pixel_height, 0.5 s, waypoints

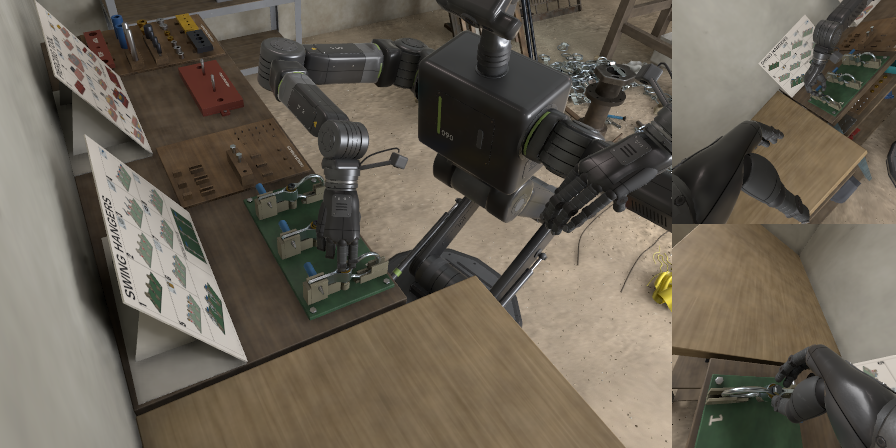R 36 773 682, 0 100 1, -3 1 -100, 18, tips 14 30 125, 24 63 125, 6 63 125, -10 40 66, -21 39 60. L 382 549 583, 0 100 0, 98 0 22, 96, tips 15 12 123, 21 -106 124, 4 -106 125, -13 -107 122, -28 -104 102. Base. Camera 861, 2 71 71, 100 -2 0

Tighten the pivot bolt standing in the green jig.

R344257087501395499500t500500500i500499500m500500500r500500500l500500500 L584210311 B500500500
